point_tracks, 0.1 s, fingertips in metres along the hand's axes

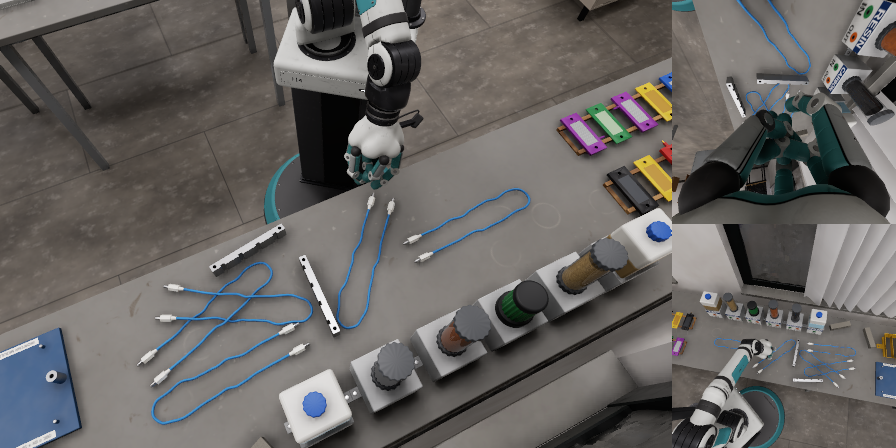R 62 -85 914, -13 70 70, -31 64 -70, 13, tips 0 20 113, 15 -5 146, -14 -15 89, 2 -3 130, -15 -5 146. Base. Camera 1097, 0 -43 -90
0: (377.3, 130.4, 0.830)
1: (368.1, 176.2, 0.925)
2: (363.7, 185.6, 0.902)
3 thumb: (0.000, 0.020, 0.113)
4 index: (0.015, -0.005, 0.146)
5 middle: (-0.014, -0.015, 0.089)
6 ring: (0.002, -0.003, 0.130)
7 little: (-0.015, -0.005, 0.146)
base: (0.000, 0.000, 0.000)

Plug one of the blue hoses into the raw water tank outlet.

0: (400.8, 137.2, 0.839)
1: (388.1, 180.6, 0.938)
2: (379.2, 192.5, 0.904)
3 thumb: (0.000, 0.028, 0.100)
5 middle: (-0.013, -0.017, 0.093)
6 ring: (0.010, -0.014, 0.113)
